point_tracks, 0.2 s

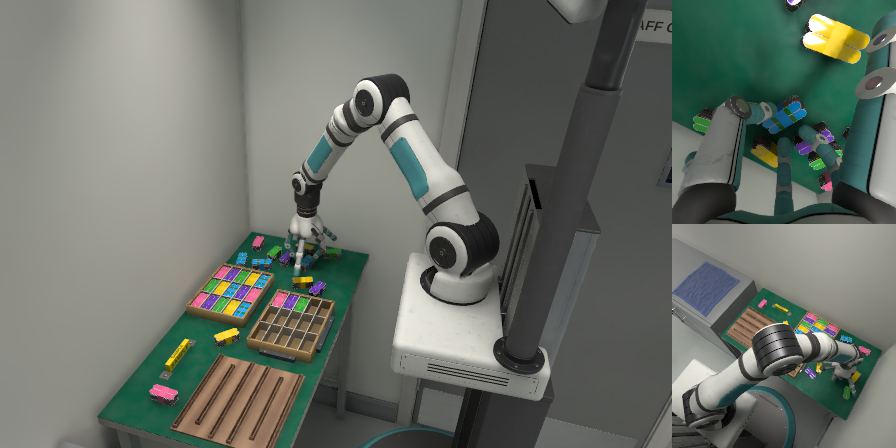R -93 96 1565, -4 86 52, -88 -28 39, 39, tips 0 -27 147, 113 -36 129, 16 22 147, -16 22 146, -112 -37 129. Base. Camera 917, 4 -86 -51
0: (305.5, 220.7, 1.503)
1: (313.2, 257.0, 1.554)
2: (296.8, 251.2, 1.577)
3: (0.000, -0.027, 0.147)
4: (0.113, -0.036, 0.129)
5: (0.016, 0.022, 0.147)
6: (-0.016, 0.022, 0.146)
7: (-0.112, -0.037, 0.129)
base: (0.000, 0.000, 0.000)

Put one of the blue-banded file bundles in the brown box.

0: (305.9, 222.5, 1.508)
1: (313.1, 258.6, 1.558)
2: (297.2, 253.1, 1.580)
3: (0.000, -0.025, 0.147)
4: (0.112, -0.037, 0.129)
5: (0.015, 0.021, 0.147)
6: (-0.015, 0.021, 0.146)
